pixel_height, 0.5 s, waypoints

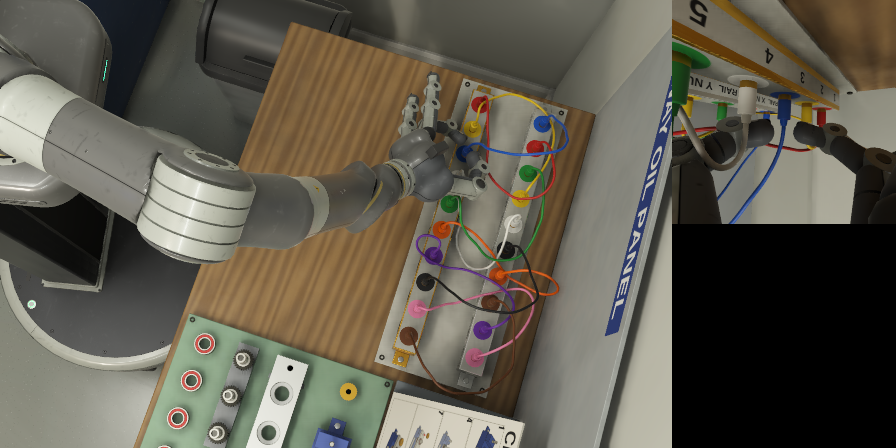R 223 1348 444, 69 56 46, -55 0 83, 17, tips 0 -22 158, 30 123 158, 0 19 160, -30 123 159. Base. Camera 1408, 0 97 23, 100 0 0

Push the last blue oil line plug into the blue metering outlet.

R467148073497500501498t500501500i500501499m500499500r500503497 B500500500
